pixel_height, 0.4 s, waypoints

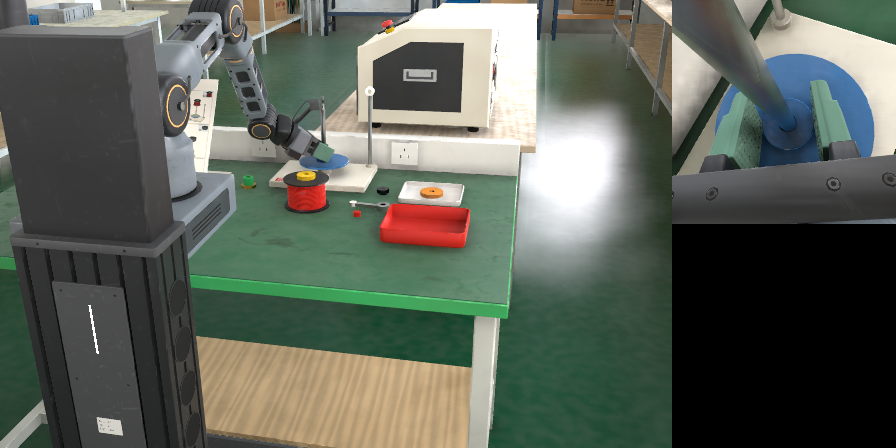R -43 572 1876, 80 53 29, 33 0 -94, 40. Base. Camera 651, -1 38 92, 100 2 0

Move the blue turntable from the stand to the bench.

R323146091500500500490 B500500500
